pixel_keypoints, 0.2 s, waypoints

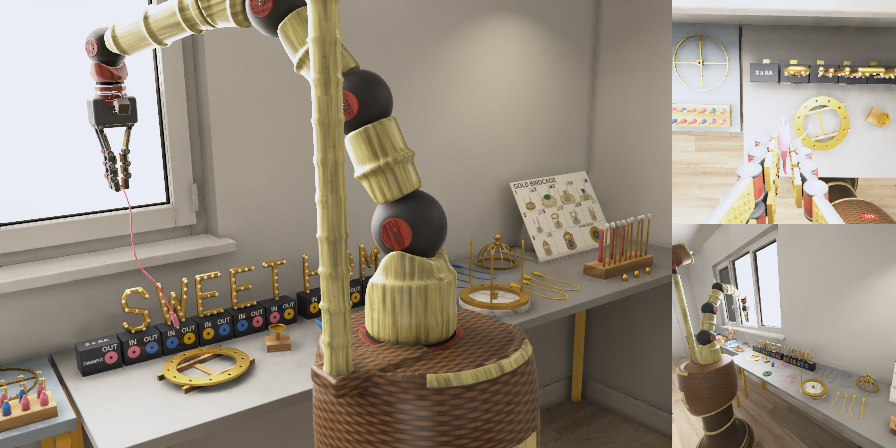R -465 -93 1406, 0 96 27, 81 -16 56, 10. Base. Camera 671, -3 -97 -22

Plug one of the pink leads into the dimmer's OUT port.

R279351500280435502289433498 B499504500
